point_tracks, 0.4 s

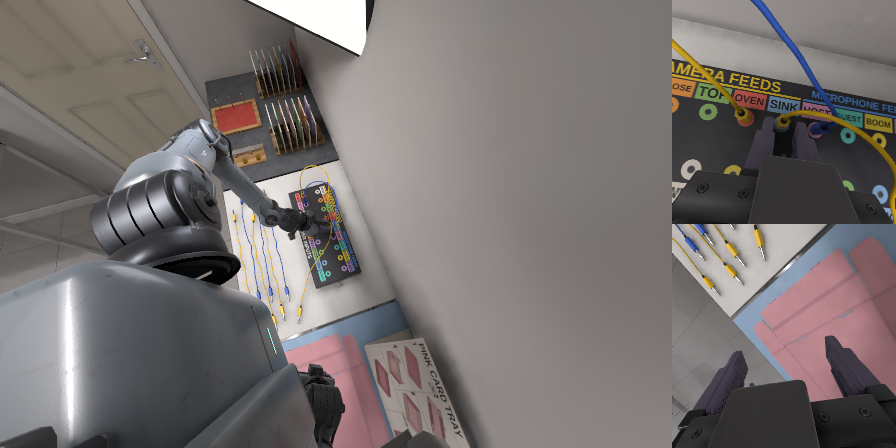R -85 434 651, -27 31 91, 95 26 20, 94. L -42 10 979, 60 11 79, 32 87 -37, 25. Head 64 68. Camera 994, 0 -37 -93
0: (313.2, 389.4, 0.542)
1: (285.8, 371.8, 0.640)
2: (324.4, 376.9, 0.662)
10: (305.6, 222.0, 0.885)
11: (326.8, 229.9, 0.971)
12: (323.7, 220.8, 0.988)
head: (1.117, 1.187)

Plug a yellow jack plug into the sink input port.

0: (313.0, 389.2, 0.542)
1: (285.6, 371.6, 0.640)
2: (324.2, 376.7, 0.663)
10: (289.3, 221.2, 0.810)
11: (311.8, 231.0, 0.902)
12: (308.1, 222.0, 0.920)
